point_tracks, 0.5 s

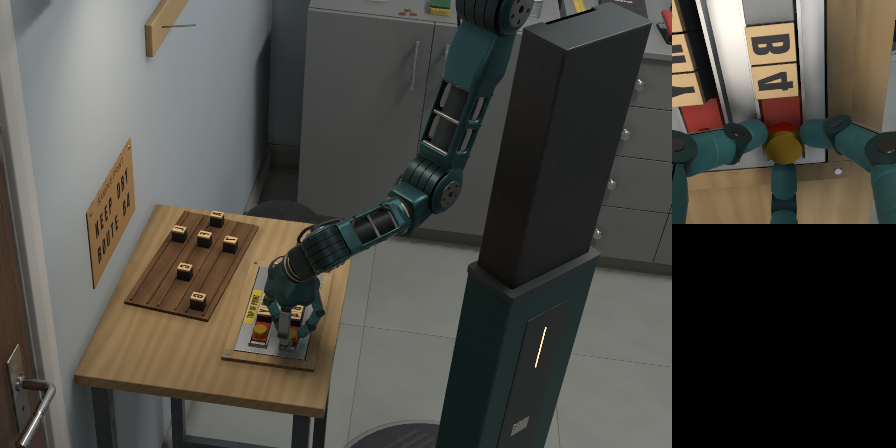R -84 198 1775, -6 81 58, 74 43 -52, 27, tips 0 -22 152, 19 11 152, -18 11 152. Base. Camera 1239, 7 -81 -58
0: (291.6, 280.5, 1.705)
1: (280.2, 325.1, 1.787)
2: (298.4, 337.6, 1.763)
3: (0.000, -0.022, 0.152)
4: (0.019, 0.011, 0.152)
5: (-0.018, 0.011, 0.152)
base: (0.000, 0.000, 0.000)

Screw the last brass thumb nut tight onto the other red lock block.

0: (292.2, 280.9, 1.706)
1: (281.9, 330.9, 1.777)
2: (296.5, 332.0, 1.777)
3: (0.000, -0.014, 0.149)
4: (0.008, 0.005, 0.147)
5: (-0.007, 0.004, 0.147)
